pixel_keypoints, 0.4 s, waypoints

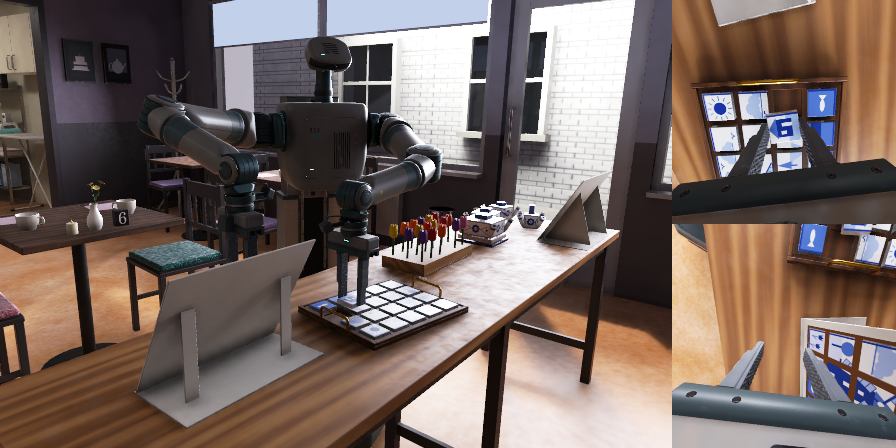R -217 130 1202, -1 97 23, 65 18 -74, 68. L 40 183 1304, -2 97 24, -72 -18 67, 51. Base. Camera 1276, 1 -97 -23

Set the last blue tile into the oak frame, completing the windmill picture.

R396513493389582493408596492 L504549491495612489511624490 B500500500
